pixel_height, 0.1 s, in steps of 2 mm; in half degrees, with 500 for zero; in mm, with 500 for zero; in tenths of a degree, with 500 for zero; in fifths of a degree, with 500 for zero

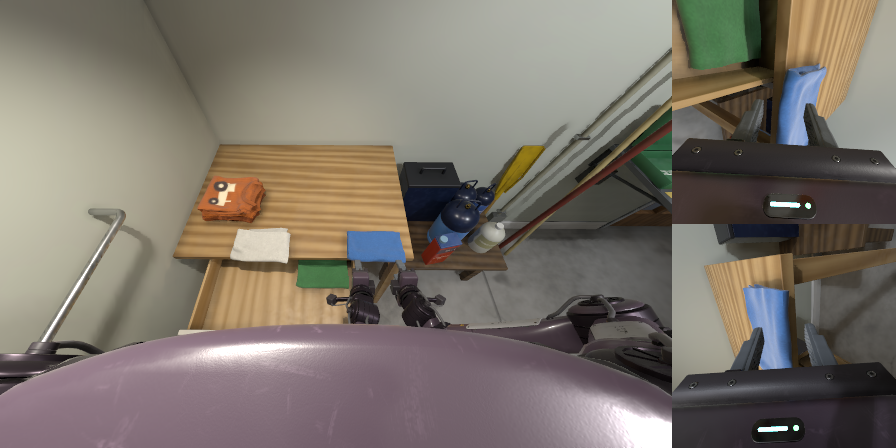R 219 745 276, 0 59 81, -1 81 -59, 48. L 76 747 276, 1 59 81, 0 -81 59, 48. Base. Head 0 58. Camera 1235, 0 85 53, 100 0 0

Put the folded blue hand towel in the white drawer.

R399269244500500500500 L358269244500500501500 B500499500
